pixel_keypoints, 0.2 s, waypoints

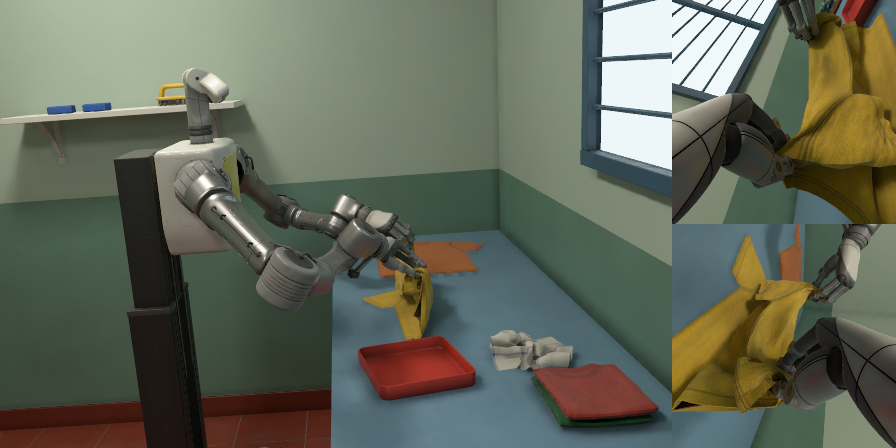R 215 132 1748, 83 54 12, 0 -22 98, 0, tips 18 45 133, 25 61 135, 7 61 135, -11 57 132. L 218 65 2040, 76 63 15, -37 23 90, 0, tips 18 -45 133, 24 -61 135, 6 -61 135, -11 -56 131. Base. Camera 1482, -7 -97 -22

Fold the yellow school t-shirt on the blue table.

R532552503569589503568586503t501511496i499492497m500496498r500500500 L531505503557544505561541501t501487495i499508497m500503498r500499500 B501500500
